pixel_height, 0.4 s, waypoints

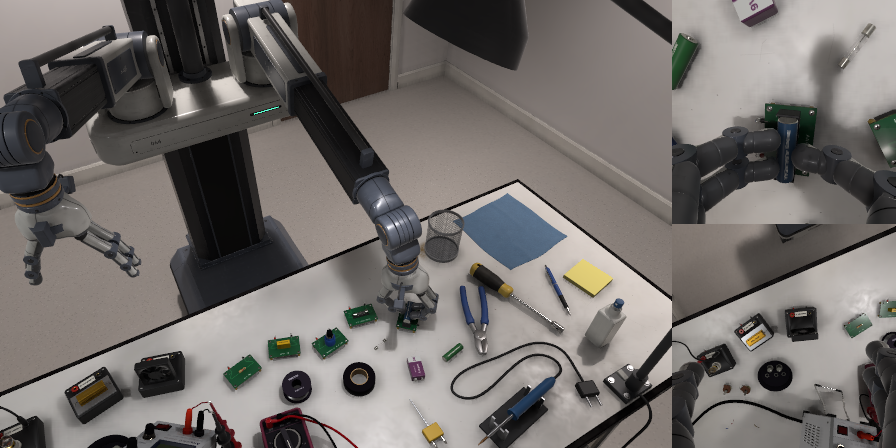R -410 571 500, 0 100 0, 99 0 16, 126, tips 0 -75 146, 12 74 147, -12 74 147. L 131 851 609, 15 99 -5, -95 16 28, 8, tips 0 14 129, 12 -11 131, -12 -11 131. Camera 877, -2 69 72, 100 3 0

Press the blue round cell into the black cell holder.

R083269306 L408315016500500500492t500491495i500507497m500507497
